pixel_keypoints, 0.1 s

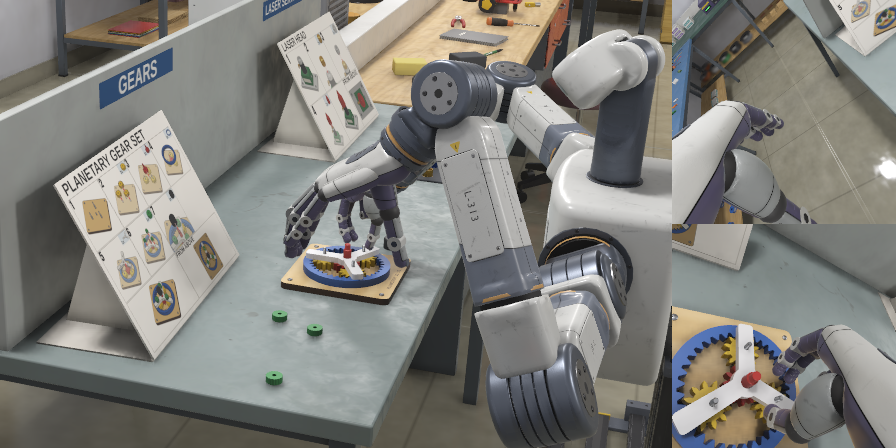R 43 26 2009, -5 93 37, -71 -30 64, 30, tips 15 24 124, 24 69 125, 6 70 125, -10 41 59, -22 40 53. L 16 28 1257, -5 93 37, 96 14 -24, 96, tips 15 12 123, 21 -106 124, 4 -106 125, -13 -107 122, -28 -104 102. Camera 828, 5 -93 -37

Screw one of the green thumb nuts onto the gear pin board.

R520411484528514484504500485t500499500i500501500m500501500r500500504l501499504 L519384500
